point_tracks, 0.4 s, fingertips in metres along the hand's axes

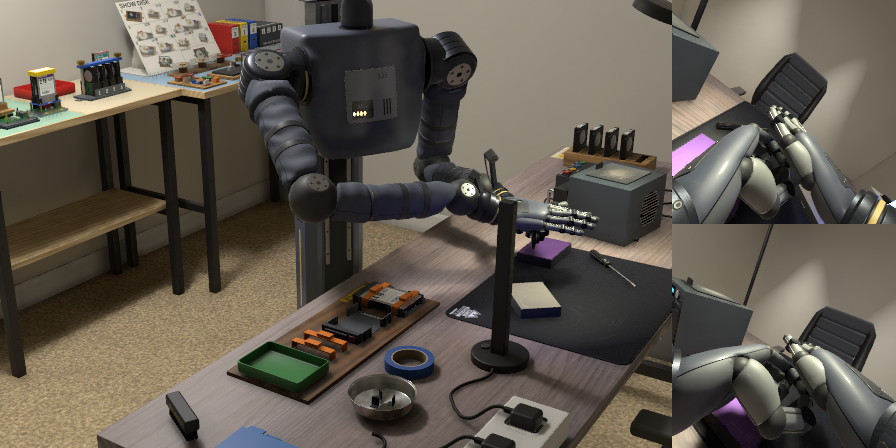R 444 37 1955, 52 71 47, 85 -37 -38, 28, tips 55 104 75, 26 141 101, 4 153 102, -18 145 97, -40 123 85. L 409 21 1925, -9 57 -82, -100 -1 10, 0, tips 18 -36 106, 19 -54 107, 7 -45 63, -10 -43 56, -22 -42 51. Base. Camera 798, -1 -93 -36
0: (523.6, 199.3, 1.899)
1: (537.6, 245.2, 1.964)
2: (559.2, 236.7, 1.946)
3 thumb: (0.055, 0.104, 0.075)
4 index: (0.026, 0.141, 0.101)
5 middle: (0.004, 0.153, 0.102)
6 ring: (-0.018, 0.145, 0.097)
7 little: (-0.040, 0.123, 0.085)
10: (529.7, 201.1, 2.023)
11: (529.6, 233.0, 1.926)
12: (539.6, 233.1, 1.924)
13 thumb: (0.018, -0.036, 0.106)
14 index: (0.019, -0.054, 0.107)
15 middle: (0.007, -0.045, 0.063)
16 ring: (-0.010, -0.043, 0.056)
17 little: (-0.022, -0.042, 0.051)
base: (0.000, 0.000, 0.000)

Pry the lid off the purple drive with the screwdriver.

0: (522.8, 207.6, 1.905)
1: (538.0, 251.0, 1.974)
2: (559.3, 242.5, 1.955)
3 thumb: (0.055, 0.103, 0.074)
4 index: (0.027, 0.143, 0.097)
5 middle: (0.005, 0.153, 0.101)
7 little: (-0.040, 0.122, 0.085)
10: (529.3, 200.4, 2.019)
11: (529.2, 234.5, 1.924)
12: (539.4, 234.4, 1.922)
13 thumb: (0.017, -0.043, 0.102)
14 index: (0.020, -0.047, 0.103)
